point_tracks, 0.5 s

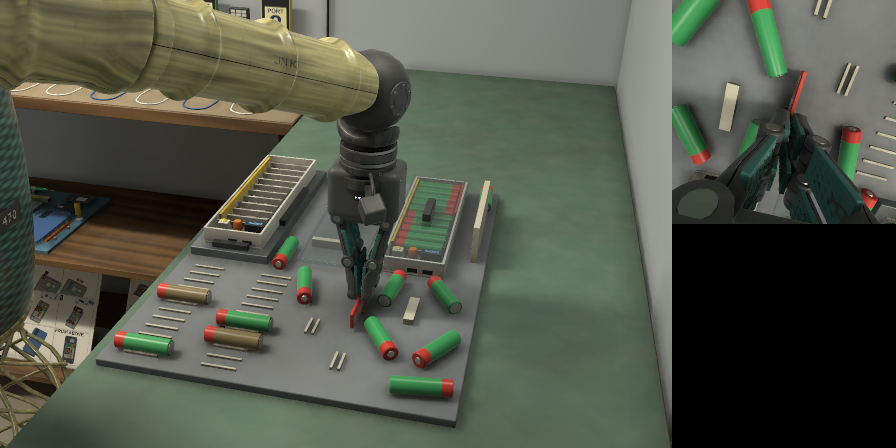R 33 64 987, -2 89 45, -97 -13 22, 3. Camera 541, 1 -90 -44
0: (366.3, 184.8, 0.933)
1: (372.6, 278.5, 0.985)
2: (353.5, 275.7, 0.990)

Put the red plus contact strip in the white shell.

0: (355.0, 131.9, 0.957)
1: (360.6, 225.8, 1.009)
2: (344.6, 223.8, 1.013)
